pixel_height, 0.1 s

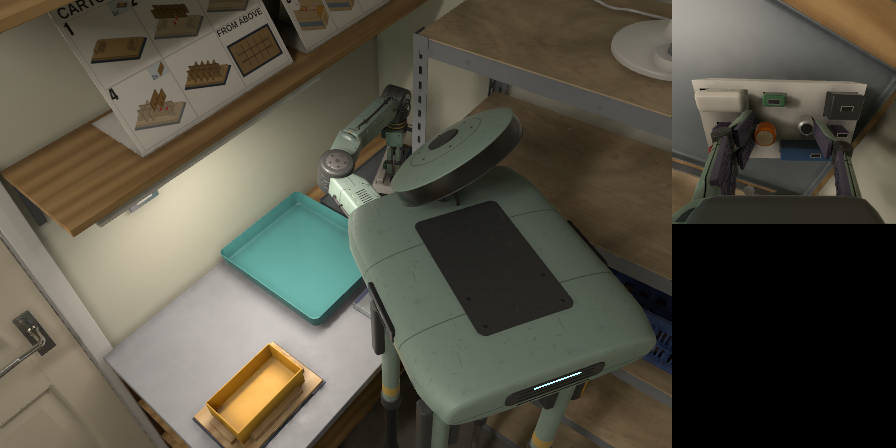R 96 1223 1467, 0 100 0, 29 0 96, 73. Base. Camera 1300, -6 71 70, 100 9 0

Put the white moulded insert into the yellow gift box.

R396152109500500500489 B500500500
